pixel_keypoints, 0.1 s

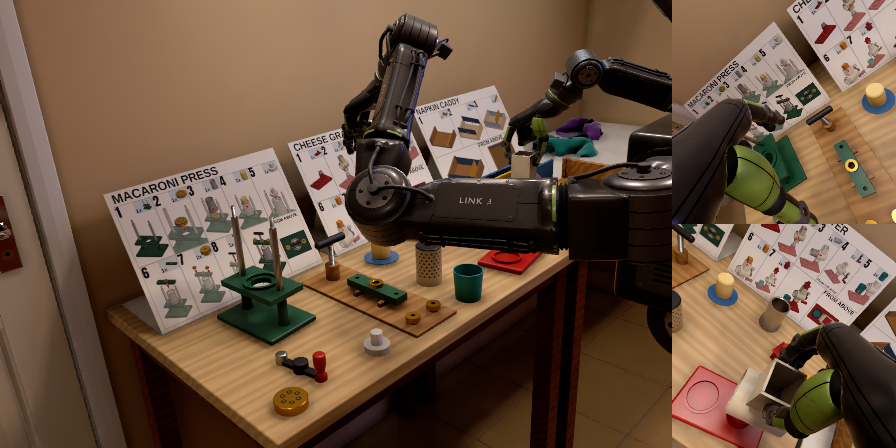R 417 -144 1344, -2 97 22, -79 -15 60, 36, tips 16 20 124, 24 71 125, 7 71 125, -10 43 56, -22 42 51. L 74 -134 1098, 8 93 36, 69 21 -70, 96, tips 15 12 123, 23 -106 124, 6 -106 125, -10 -40 66, -22 -39 60. Base. Camera 611, -8 -93 -36

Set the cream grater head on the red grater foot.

R690324501694407504676405498t502526494i499487497m499487496r500499500l501500500 L536289500564395500517383500t500500500i499500500m500500500r500500500l500500500
